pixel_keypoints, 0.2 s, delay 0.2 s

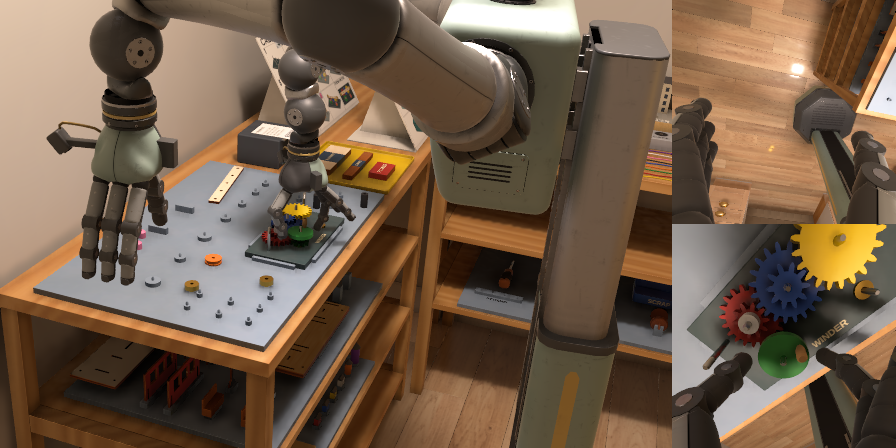R -68 6 1698, -5 90 44, 84 -20 51, 61, tips 0 -40 144, 23 101 130, 0 38 146, -23 102 130. L -238 18 1041, -6 90 43, 21 -41 89, 126, tips 0 76 145, 23 -74 147, 0 -74 147, -23 -74 147. Base. Camera 806, 6 -90 -43

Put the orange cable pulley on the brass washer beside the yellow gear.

R467390490446483489484471491t500500500i500501499m500501500r500500500 L296380500324485500273563500 B500500500
